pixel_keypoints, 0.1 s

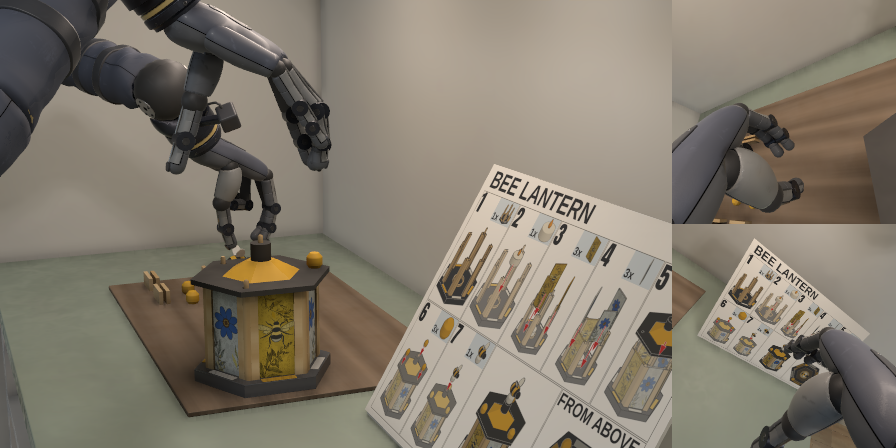R -78 -58 966, 1 98 22, 97 -7 25, 96, tips 15 -12 123, 21 106 124, 4 106 125, -13 107 122, -28 104 102. L -117 14 1447, 1 98 22, -74 16 -66, 32, tips 15 -23 125, 24 -70 126, 6 -70 125, -10 -40 66, -21 -39 59. Camera 470, -1 -98 -22

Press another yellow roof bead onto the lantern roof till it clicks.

R405188500 L388387532374525531408514531t500500500i500500500m500500500r500500500l500500500
